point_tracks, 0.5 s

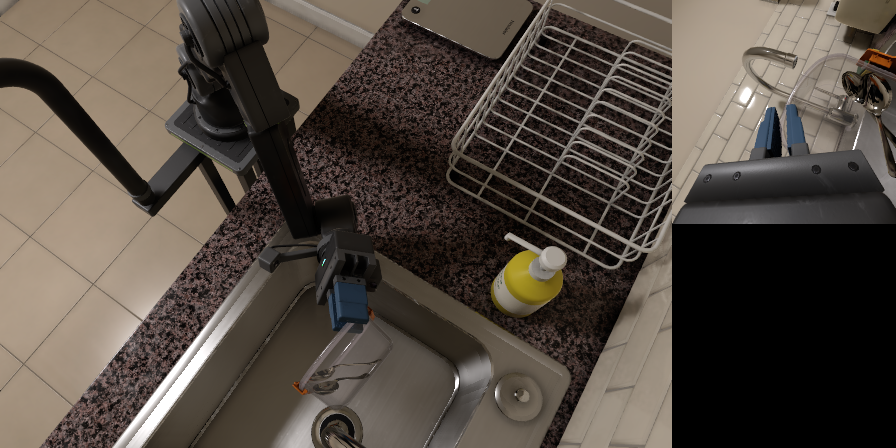R 17 116 623, 8 70 -71, -30 70 65, 10. Camera 788, -4 -39 -92
0: (340.0, 245.8, 0.708)
1: (352.8, 309.6, 0.613)
2: (345.0, 323.7, 0.633)

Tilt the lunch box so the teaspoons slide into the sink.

0: (312.5, 248.6, 0.698)
1: (303.9, 305.6, 0.596)
2: (304.2, 317.4, 0.607)
